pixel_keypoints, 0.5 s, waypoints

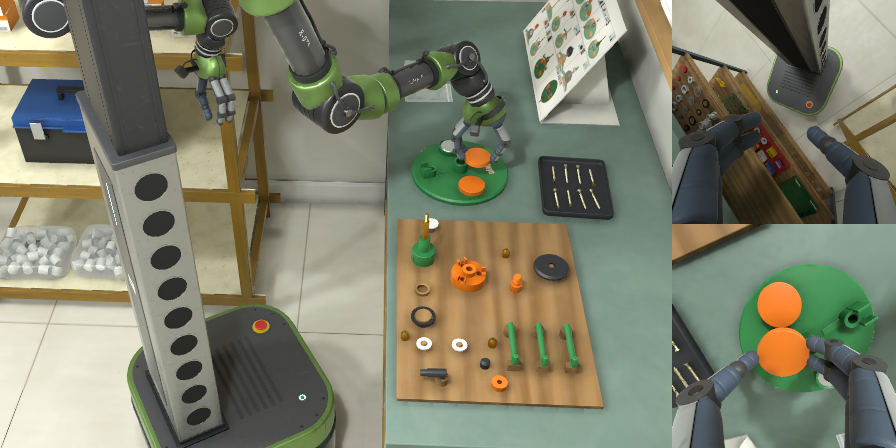R 312 -155 1882, 0 72 69, -96 -20 21, 51, tips 0 -36 145, 12 32 147, -12 32 146. L -271 -246 1933, 10 93 35, -62 -21 75, 50, tips 0 34 145, 12 -33 146, -12 -33 146. Base. Camera 2118, -1 -72 -69

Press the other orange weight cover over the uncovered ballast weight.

R619298541627365542602361537t500507499i500494499m500494499 L372258500371334501389339499t500500500i500499500m500499500 B500500500
